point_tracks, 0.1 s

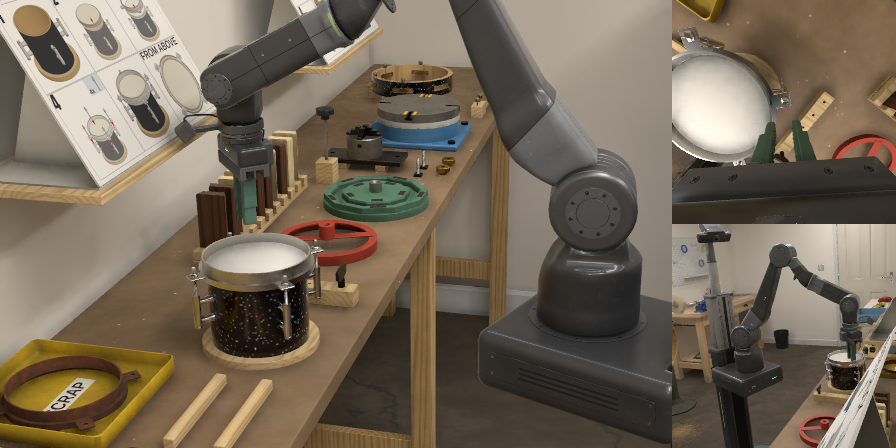R -140 -16 1749, 3 93 36, -39 -32 87, 20. Base. Camera 1618, -3 -93 -36
0: (240.8, 138.7, 1.706)
1: (249.7, 216.5, 1.732)
2: (241.5, 208.5, 1.767)
base: (0.000, 0.000, 0.000)

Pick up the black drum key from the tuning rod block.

0: (264.5, 135.8, 1.716)
1: (275.0, 212.9, 1.742)
2: (262.5, 205.8, 1.774)
